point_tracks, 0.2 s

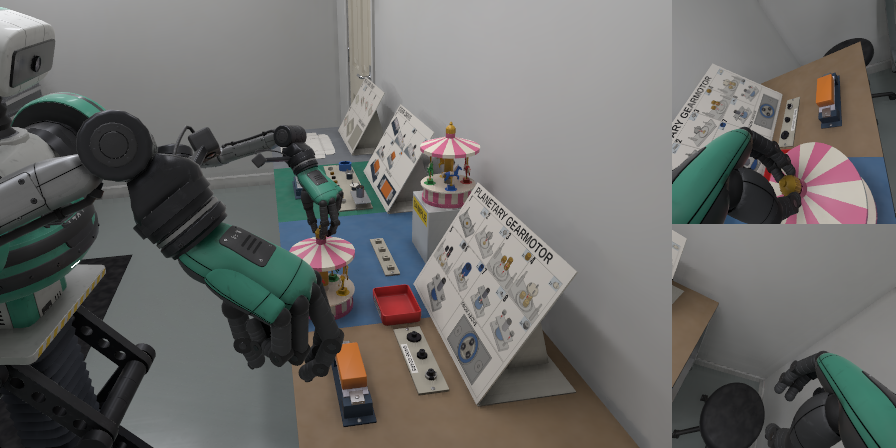R -48 119 462, 4 91 42, 98 5 -18, 34, tips 15 22 124, 24 72 126, 6 71 125, -10 40 66, -21 39 60. L -35 14 1169, 5 90 44, -66 -30 69, 18, tips 16 -30 124, 24 -62 126, 6 -63 125, -10 -43 56, -22 -42 51. Base. Camera 1512, -4 -90 -43
0: (269.4, 235.8, 0.412)
1: (252.6, 353.5, 0.467)
2: (311.1, 359.1, 0.457)
3: (0.015, 0.022, 0.124)
4: (0.024, 0.072, 0.126)
5: (0.006, 0.071, 0.125)
6: (-0.010, 0.040, 0.066)
7: (-0.021, 0.039, 0.060)
10: (315.9, 179.4, 1.116)
11: (314.2, 226.6, 1.182)
12: (324.9, 231.7, 1.156)
13: (0.016, -0.030, 0.124)
14: (0.024, -0.062, 0.126)
15: (0.006, -0.063, 0.125)
16: (-0.010, -0.043, 0.056)
17: (-0.022, -0.042, 0.051)
base: (0.000, 0.000, 0.000)

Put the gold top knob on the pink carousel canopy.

0: (269.7, 235.5, 0.412)
1: (252.9, 353.2, 0.467)
2: (311.4, 358.8, 0.458)
6: (-0.010, 0.040, 0.065)
10: (316.2, 180.3, 1.118)
11: (318.4, 228.0, 1.180)
12: (320.8, 232.2, 1.160)
13: (0.018, -0.043, 0.121)
14: (0.022, -0.054, 0.123)
15: (0.006, -0.058, 0.123)
16: (-0.010, -0.044, 0.055)
17: (-0.021, -0.041, 0.052)
